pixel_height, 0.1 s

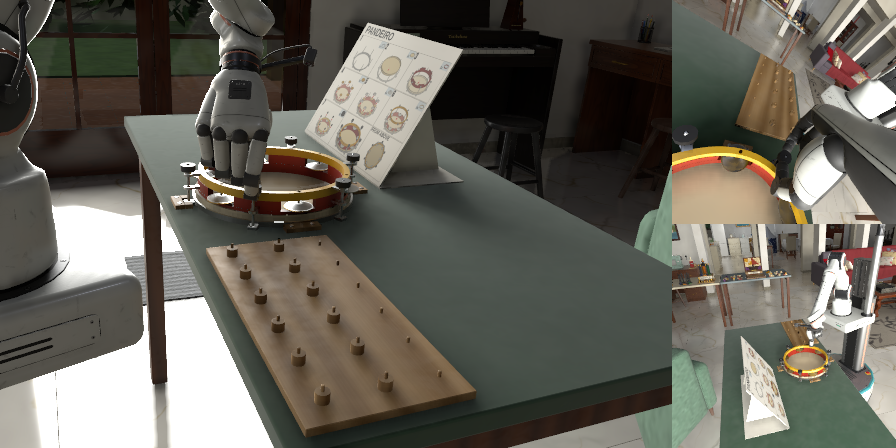R -112 371 996, 1 100 -1, 6 -1 -100, 7, tips 24 46 154, 25 86 156, 9 63 89, -14 60 80, -31 59 72. Base. Camera 426, 2 38 92, 100 -6 0

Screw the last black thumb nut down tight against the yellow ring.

R251195055501549501493t501507497i501493496m500501500r500500500l501500500 B500500500
